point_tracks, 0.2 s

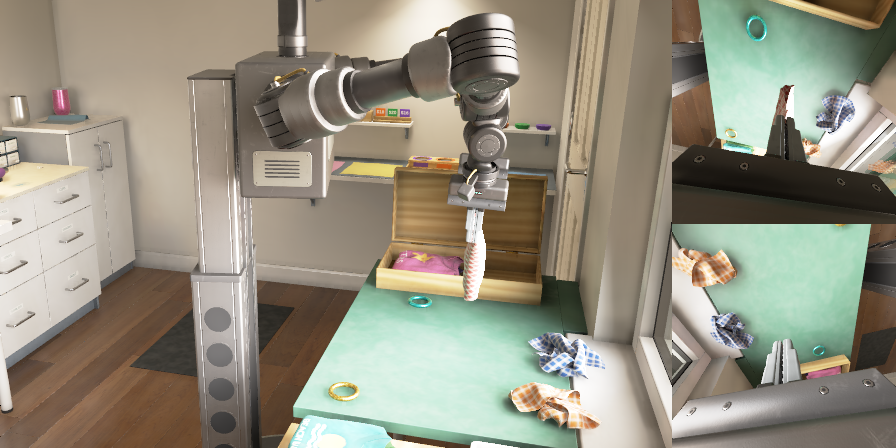R 276 23 1355, -1 88 48, -97 -13 22, 2. L 331 -39 1561, -10 98 16, 97 13 -22, 2. Base. Camera 742, 1 -95 -31
0: (478.1, 180.3, 1.298)
1: (476.9, 235.0, 1.353)
2: (466.1, 233.5, 1.357)
10: (484.0, 154.7, 1.542)
11: (481.7, 206.7, 1.558)
12: (472.2, 205.5, 1.563)
base: (0.000, 0.000, 0.000)

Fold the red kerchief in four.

0: (478.1, 180.0, 1.299)
1: (476.3, 235.1, 1.352)
2: (466.3, 233.8, 1.356)
10: (483.8, 154.7, 1.540)
11: (482.0, 206.7, 1.559)
12: (471.8, 205.4, 1.564)
